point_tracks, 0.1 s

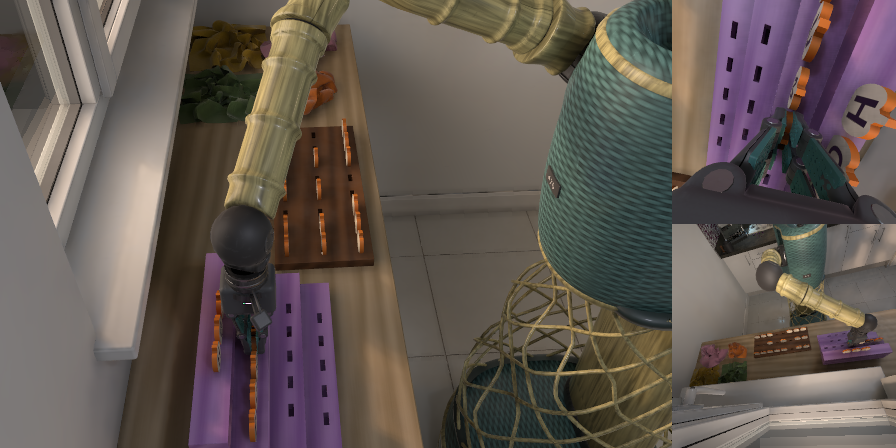R -134 182 1122, -1 72 70, -100 4 -5, 7. Camera 1026, 1 -72 -69
0: (247.5, 286.6, 1.039)
1: (261.7, 334.3, 1.123)
2: (244.9, 335.0, 1.121)

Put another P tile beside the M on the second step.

0: (247.4, 287.1, 1.040)
1: (265.9, 334.5, 1.124)
2: (240.4, 335.7, 1.122)
